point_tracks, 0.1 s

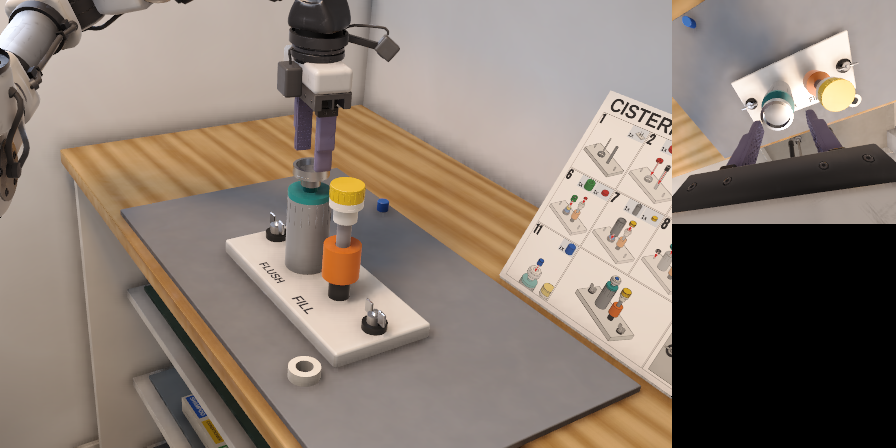R -29 -92 1000, -6 88 47, 38 46 -80, 60. Base. Camera 595, 7 -88 -47
0: (316.6, 56.0, 0.943)
1: (300.6, 137.9, 1.032)
2: (323.2, 162.2, 0.968)
base: (0.000, 0.000, 0.000)

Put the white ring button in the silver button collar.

0: (317.5, 58.7, 0.901)
1: (300.2, 143.9, 0.989)
2: (324.9, 169.6, 0.926)
